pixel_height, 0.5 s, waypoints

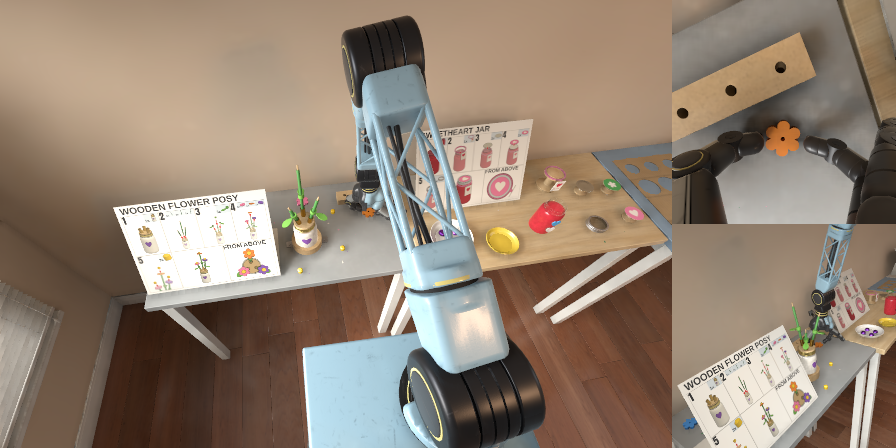R 124 971 741, 8 98 16, 95 -3 -31, 47, tips 0 -36 158, 30 123 159, 0 34 161, -30 124 157. Base. Camera 980, 0 82 58, 100 0 0

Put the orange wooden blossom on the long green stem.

R368211005500500500492t500504500i500503497m500496499r500499501
